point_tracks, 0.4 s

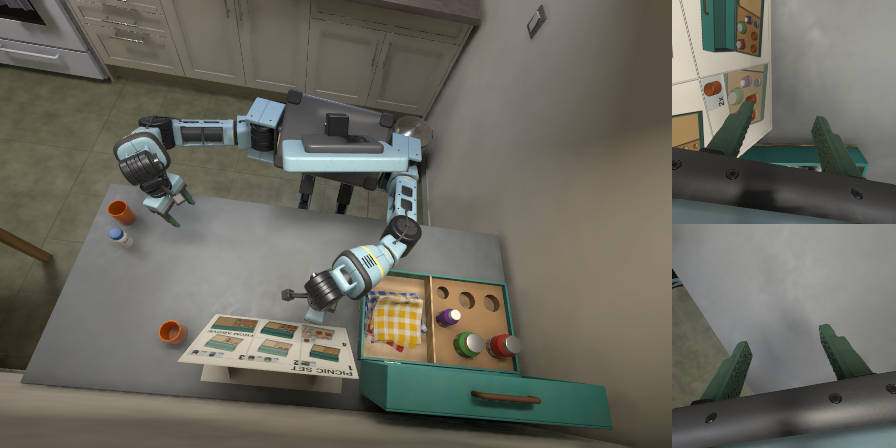R -461 -35 983, 9 49 86, -35 83 -44, 72. L -55 242 937, -13 42 90, 28 -85 44, 63. Base. Camera 1111, 13 -43 -90
0: (159.9, 188.1, 0.879)
1: (190.4, 199.2, 1.003)
2: (173.5, 224.1, 0.963)
10: (319.5, 298.1, 0.829)
11: (320.1, 293.4, 0.955)
12: (311.2, 321.2, 0.919)
base: (0.000, 0.000, 0.000)

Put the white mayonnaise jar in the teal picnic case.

0: (159.6, 188.0, 0.879)
1: (190.2, 199.2, 1.003)
2: (173.3, 224.0, 0.963)
10: (319.1, 297.8, 0.829)
11: (319.8, 293.2, 0.955)
12: (310.9, 321.0, 0.918)
base: (0.027, -0.062, -0.227)
